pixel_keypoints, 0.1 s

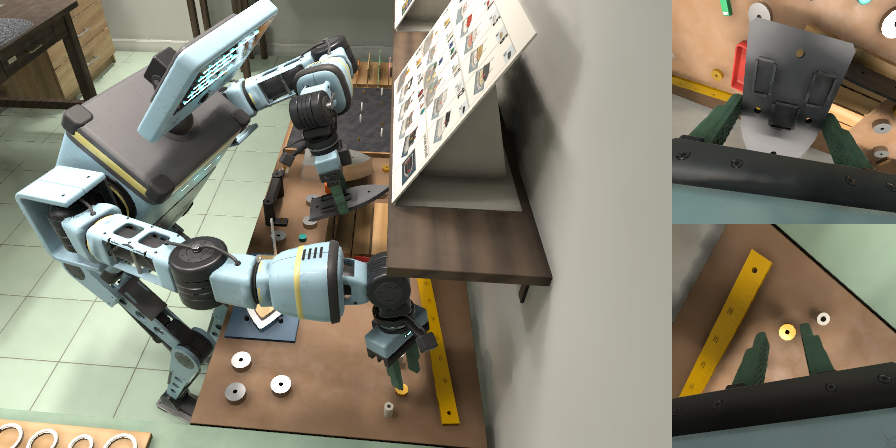R 124 267 915, 20 85 48, -70 47 -54, 36. L 16 -59 1130, 31 81 50, 0 -52 85, 90. Base. Camera 862, -1 -76 -65

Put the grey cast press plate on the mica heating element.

R558645500 L483386479504441476493478489 B500500500
